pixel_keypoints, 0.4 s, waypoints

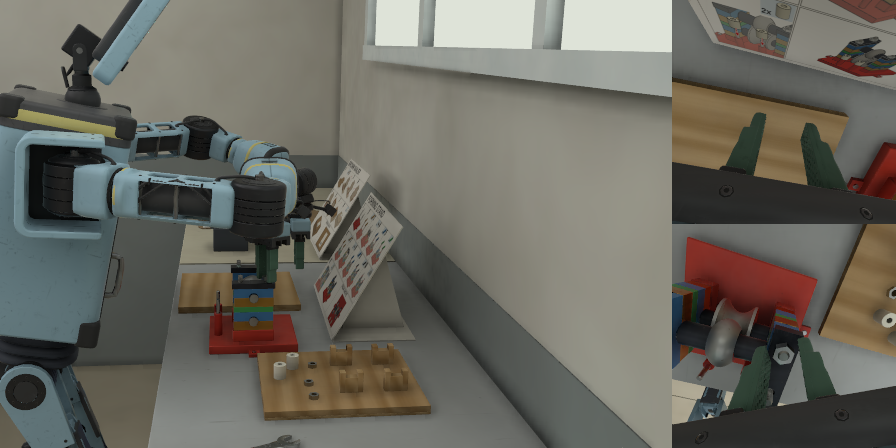R -149 109 1741, -2 98 21, 62 17 -77, 28. L -95 98 2094, -2 98 22, 14 22 -97, 35. Base. Camera 648, 3 -98 -22

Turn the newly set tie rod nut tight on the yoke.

R430492500419573489441574511 L463487500 B500500500
